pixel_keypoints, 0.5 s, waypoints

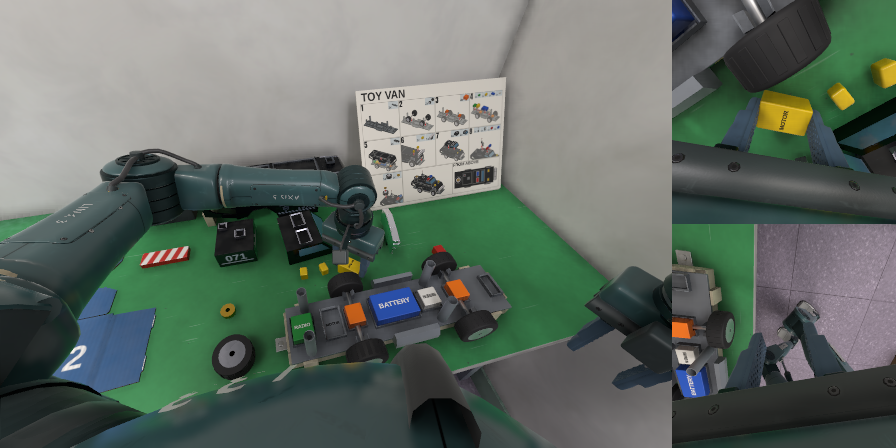R 327 166 333, 0 69 73, 55 60 -58, 42. L 32 89 587, 0 70 71, -87 -36 35, 49. Base. Head 16 46. Camera 509, 0 -70 -72

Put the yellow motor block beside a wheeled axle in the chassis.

L517455371501517390528535392 B500500500 E499500
